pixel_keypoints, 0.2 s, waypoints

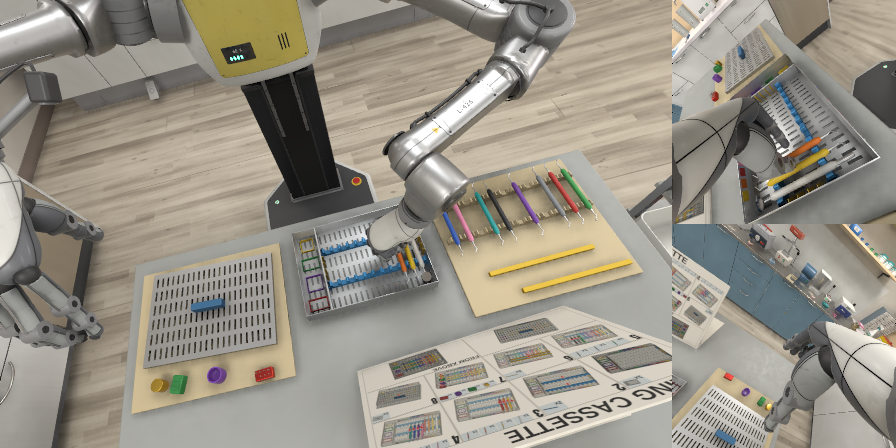R -278 61 390, 14 48 87, 21 84 -50, 104, tips 9 -10 133, 25 112 135, 7 113 135, -11 113 131. L 126 49 746, 33 42 85, 92 -36 -17, 8, tips 16 -32 134, 17 -66 136, 7 -47 72, -11 -46 64. Base. Camera 721, -15 -48 -87

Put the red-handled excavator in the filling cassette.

R150504500264509500248658500 L545497499561529500552534499t500498501i500500500m500500502r500501505 B500500500
